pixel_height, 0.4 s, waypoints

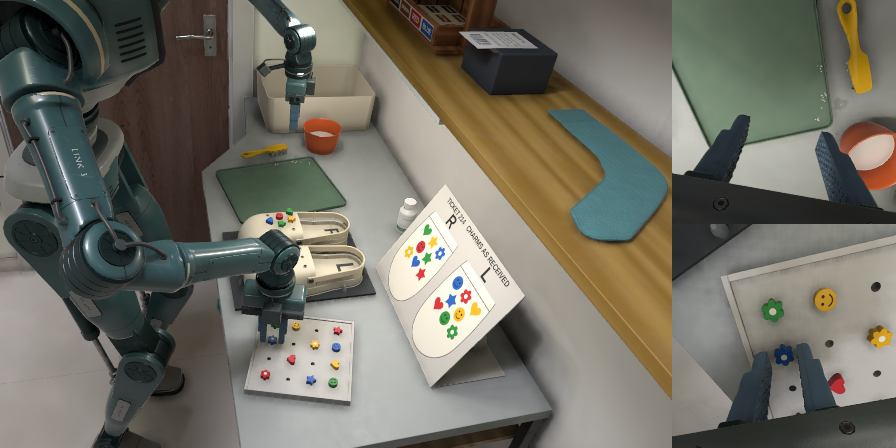R -34 836 722, 0 100 -1, 100 0 -4, 24. L -35 688 1319, 0 100 1, 3 -1 100, 60. Base. Camera 868, 6 61 79, 99 -10 0

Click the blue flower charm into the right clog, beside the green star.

R272336027500500500476 L294118181
